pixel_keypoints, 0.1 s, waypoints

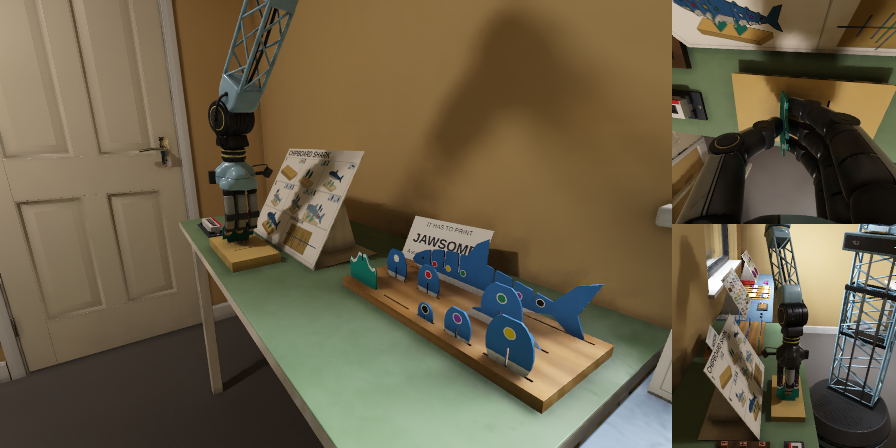R -266 2 899, -5 93 36, 53 33 -78, 0, tips 0 -11 175, 30 9 178, 0 9 178, -30 9 178. Camera 298, -2 -97 -25

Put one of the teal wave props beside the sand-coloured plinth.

R399437499401500499403504499t500519490i500489496m500489496r500489496
